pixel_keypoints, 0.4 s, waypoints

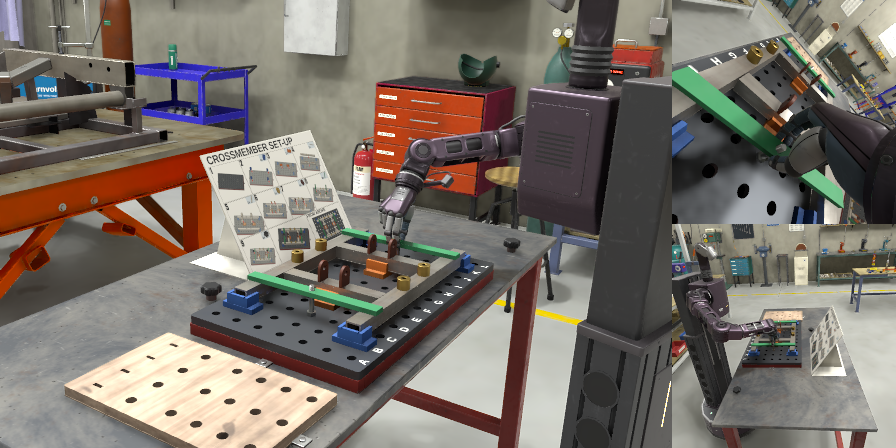R 138 36 1591, -5 95 31, -55 23 -81, 20, tips 12 22 104, 19 55 105, 6 55 105, -8 36 47, -18 35 43. Base. Camera 588, 3 -95 -31

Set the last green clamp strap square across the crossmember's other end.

R565445500566518503556527497t500495500i500505500m500505500r500500500l501499501 B500499500
